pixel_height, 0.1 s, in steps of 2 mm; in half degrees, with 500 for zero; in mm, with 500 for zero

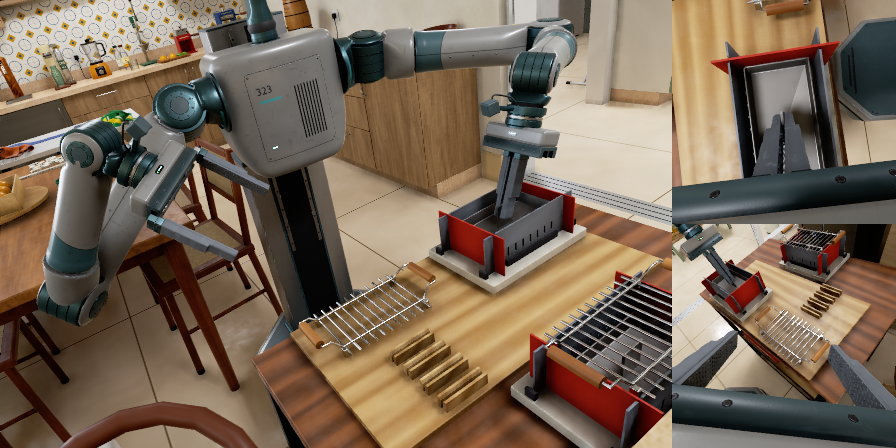R -217 321 660, 77 63 -6, -34 34 -88, 128. L 240 470 794, -29 94 -18, -52 0 85, 4. Camera 1332, -10 48 87, 98 20 0

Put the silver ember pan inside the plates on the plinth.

R245218505500500500500 L503221418500500500496
